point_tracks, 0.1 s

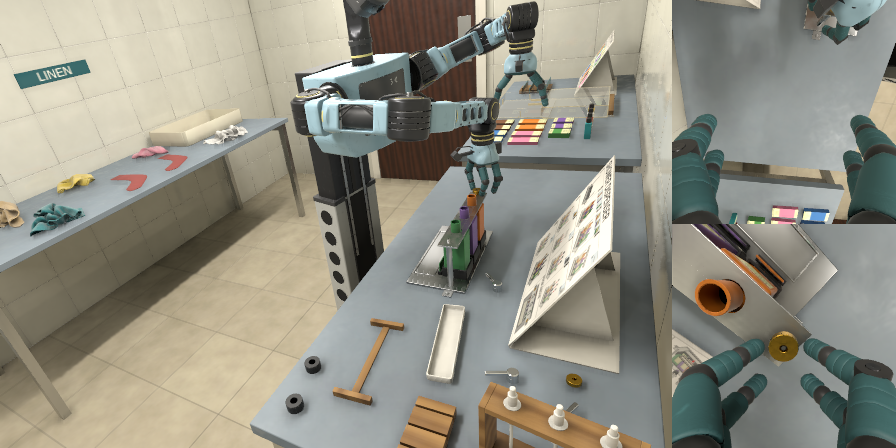R 421 -105 1216, 17 87 46, -22 -42 88, 33, tips 18 -24 131, 19 25 131, -19 24 131, -19 -24 131. L 524 -349 1214, 17 87 46, -90 -5 43, 112, tips 19 66 131, 19 -67 131, -19 -66 131, -19 66 131. Base. Camera 686, -17 -87 -46
0: (481.8, 146.1, 1.161)
1: (487.1, 189.5, 1.193)
2: (477.4, 183.1, 1.239)
3: (0.018, -0.024, 0.131)
4: (0.019, 0.025, 0.131)
5: (-0.019, 0.024, 0.131)
6: (-0.019, -0.024, 0.131)
10: (519.7, 56.5, 1.159)
11: (494.0, 102.4, 1.242)
12: (544.1, 99.0, 1.186)
13: (0.019, 0.066, 0.131)
14: (0.019, -0.067, 0.131)
15: (-0.019, -0.066, 0.131)
16: (-0.019, 0.066, 0.131)
base: (0.000, 0.000, 0.000)

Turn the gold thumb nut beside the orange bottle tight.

0: (478.9, 145.2, 1.170)
1: (488.3, 186.4, 1.207)
2: (470.7, 183.7, 1.242)
10: (519.7, 56.5, 1.159)
11: (494.0, 102.4, 1.242)
12: (544.0, 99.0, 1.186)
16: (-0.019, 0.065, 0.131)
